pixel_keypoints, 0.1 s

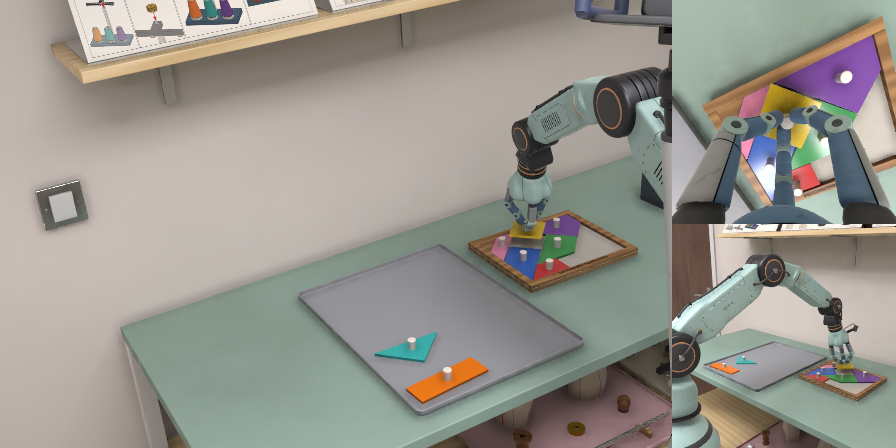R 423 -7 1941, 8 70 71, 88 28 -38, 9, tips 0 -9 146, 14 8 145, -11 6 146. Base. Camera 965, -9 -89 -45

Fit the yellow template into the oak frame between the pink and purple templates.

R692439503683497502692500503t500514492i483490490m517490489
